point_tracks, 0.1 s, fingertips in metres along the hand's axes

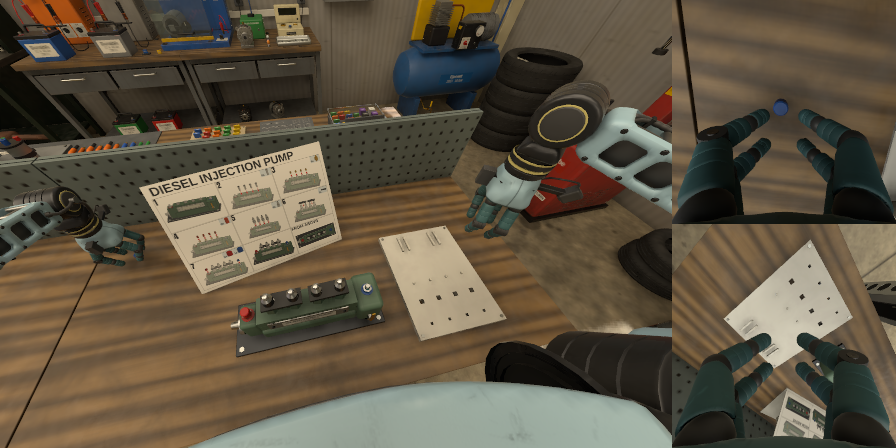R 298 -3 462, -1 62 78, -42 71 -57, 26, tips 19 -21 131, 19 21 131, -19 21 131, -19 -21 131. L -584 87 637, -2 57 82, 94 -26 21, 29, tips 19 23 131, 19 -23 131, -19 -23 131, -19 23 131. Base. Head -13 52. Camera 596, 0 -62 -78
0: (516.9, 175.4, 0.369)
1: (480.2, 213.8, 0.475)
2: (479.0, 229.3, 0.449)
3 thumb: (0.019, -0.021, 0.131)
4 index: (0.019, 0.021, 0.131)
5 middle: (-0.019, 0.021, 0.131)
6 ring: (-0.019, -0.021, 0.131)
10: (92.8, 230.8, 0.538)
11: (139.1, 251.1, 0.642)
12: (119.6, 256.1, 0.632)
13 thumb: (0.019, 0.023, 0.131)
14 index: (0.019, -0.023, 0.131)
15 middle: (-0.019, -0.023, 0.131)
16 ring: (-0.019, 0.023, 0.131)
base: (0.000, 0.000, 0.000)
head: (-0.221, 0.900)

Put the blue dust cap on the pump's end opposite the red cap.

0: (519.2, 178.2, 0.377)
1: (483.2, 215.2, 0.484)
2: (482.1, 230.6, 0.458)
10: (92.6, 230.9, 0.538)
11: (139.0, 251.1, 0.642)
12: (119.5, 256.1, 0.632)
14 index: (0.019, -0.022, 0.131)
15 middle: (-0.019, -0.022, 0.131)
16 ring: (-0.019, 0.022, 0.131)
